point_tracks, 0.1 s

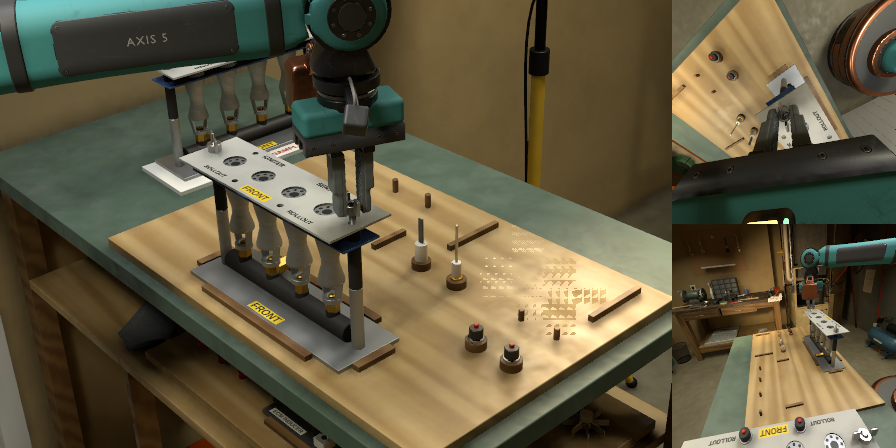R 17 -25 1166, 5 87 48, -95 19 -26, 17. Camera 1608, -5 -87 -48
0: (346.4, 98.8, 1.107)
1: (366.5, 197.5, 1.170)
2: (334.9, 203.8, 1.161)

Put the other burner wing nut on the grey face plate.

0: (346.7, 104.7, 1.110)
1: (359.6, 204.2, 1.171)
2: (342.3, 207.7, 1.165)
